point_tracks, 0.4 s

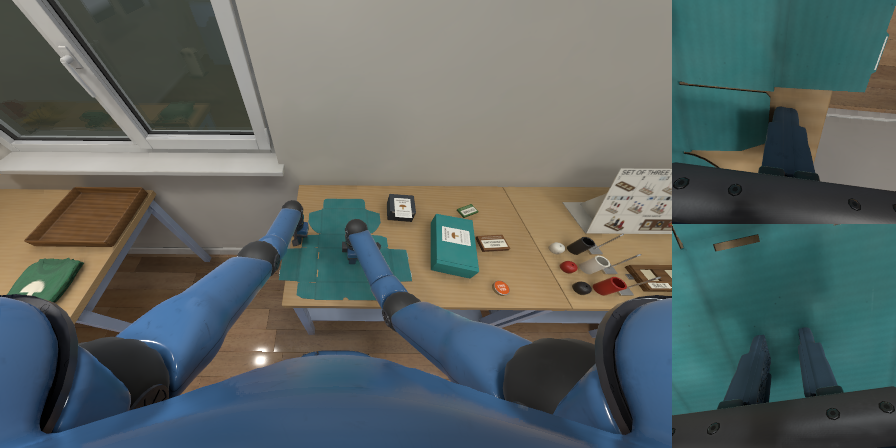R 70 146 967, 0 57 82, -1 82 -57, 29. L -168 77 1018, -3 57 82, -100 -9 2, 0. Base. Head 0 55. Camera 890, 0 -57 -82
0: (353.1, 243.1, 0.868)
1: (350.9, 251.8, 0.981)
2: (351.3, 262.2, 0.953)
10: (294.9, 224.9, 0.920)
11: (295.8, 239.7, 1.018)
12: (300.2, 240.1, 1.018)
base: (0.000, 0.000, 0.000)
head: (0.001, 0.961)

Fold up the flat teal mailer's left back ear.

0: (353.4, 245.4, 0.876)
1: (351.3, 253.9, 0.989)
2: (351.6, 264.3, 0.960)
10: (296.8, 224.5, 0.922)
11: (297.5, 239.3, 1.020)
12: (301.8, 239.7, 1.019)
